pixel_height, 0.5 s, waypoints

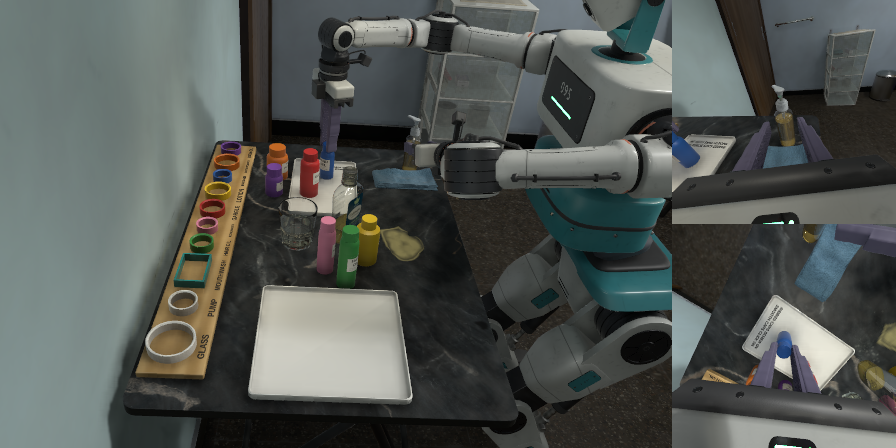R 23 612 1234, -1 100 0, 42 0 -91, 25. L 250 622 1267, -20 35 92, 98 0 22, 50. Base. Camera 710, 4 56 82, 100 -7 0

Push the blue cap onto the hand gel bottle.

R327142100500385500489 L418146087 B500500500
